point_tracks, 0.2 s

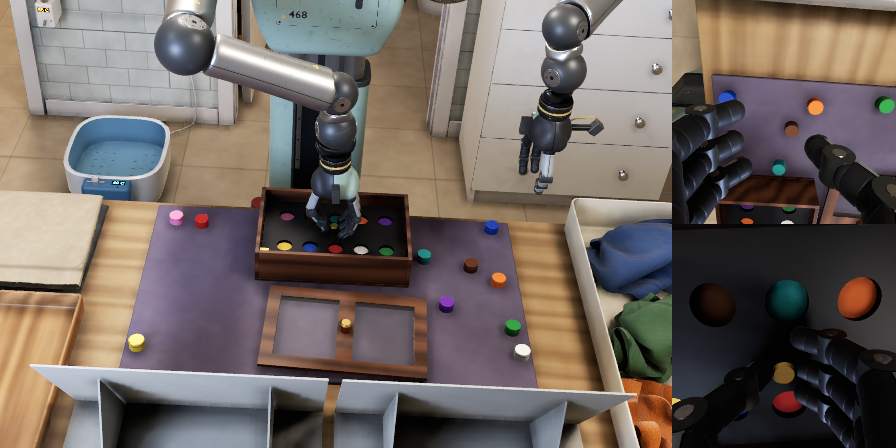R -3 1 1901, -1 76 65, 100 -1 3, 13, tips 0 -16 145, 23 14 147, 0 14 147, -23 14 147. L 378 -87 1797, -5 75 65, -2 65 -76, 43, tips 0 24 145, 23 -35 147, 0 -36 146, -23 -30 146. Base. Camera 1314, 6 -76 -65
0: (334.2, 175.8, 1.823)
1: (325.0, 223.7, 1.901)
2: (341.7, 223.5, 1.902)
3: (0.000, -0.016, 0.145)
4: (0.023, 0.014, 0.147)
5: (0.000, 0.014, 0.147)
6: (-0.023, 0.014, 0.147)
10: (549.7, 124.0, 1.718)
11: (539.3, 187.2, 1.773)
12: (534.8, 166.6, 1.820)
13: (0.000, 0.024, 0.145)
14: (0.023, -0.035, 0.147)
15: (0.000, -0.036, 0.146)
16: (-0.023, -0.030, 0.146)
base: (0.000, 0.000, 0.000)

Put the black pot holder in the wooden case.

0: (334.2, 176.1, 1.823)
1: (324.4, 223.9, 1.901)
2: (342.4, 223.8, 1.902)
3: (0.000, -0.018, 0.145)
5: (0.000, 0.016, 0.147)
10: (549.8, 124.0, 1.718)
11: (539.4, 187.2, 1.773)
12: (534.9, 166.6, 1.820)
